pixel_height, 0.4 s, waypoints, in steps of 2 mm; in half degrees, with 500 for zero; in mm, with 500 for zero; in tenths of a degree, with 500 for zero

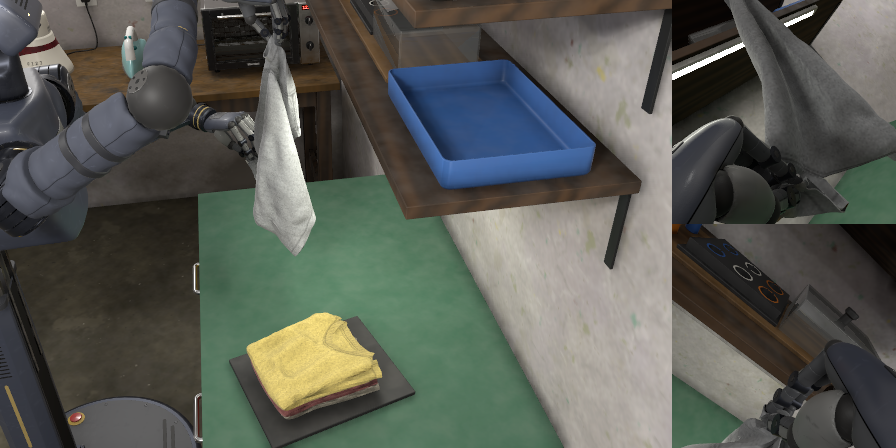R -124 451 1300, 30 95 6, 93 -31 22, 0, tips 15 37 125, 21 49 125, 7 49 126, -13 47 122, -28 49 109. L -213 782 1444, 63 69 -36, -56 72 41, 0, tips 15 -41 124, 23 -51 126, 3 -46 125, -13 -47 122, -28 -48 109. Base. Camera 1856, -1 56 83, 100 2 0

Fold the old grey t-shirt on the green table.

R276046695500500500500t504532484i498482491m498490494r500499500l500500500 L248133555485495518500t504469484i496519491m502507495r500499500l500500500 B500500500
